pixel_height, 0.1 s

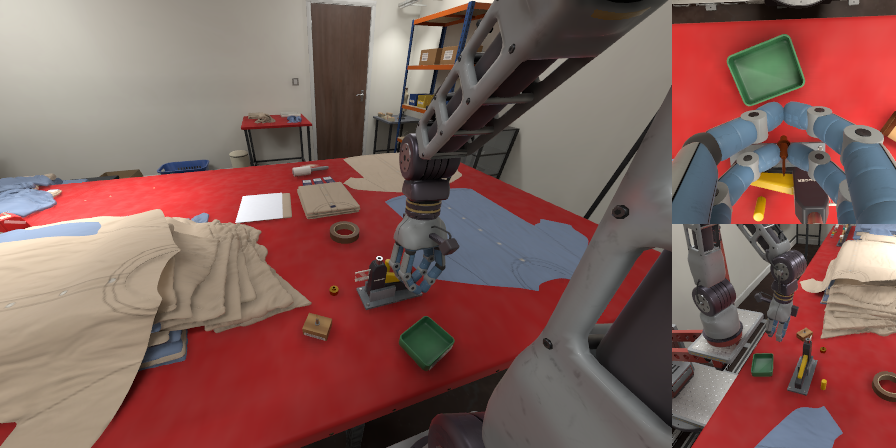R 165 365 334, 5 98 -18, -96 0 -27, 0, tips 19 -6 146, 18 7 146, -18 9 146, -18 -10 146. Base. Camera 527, 0 55 83, 100 0 0

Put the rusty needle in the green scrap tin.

R430305133488499496500t500502499i500497499m500495498r500505498 B500500500
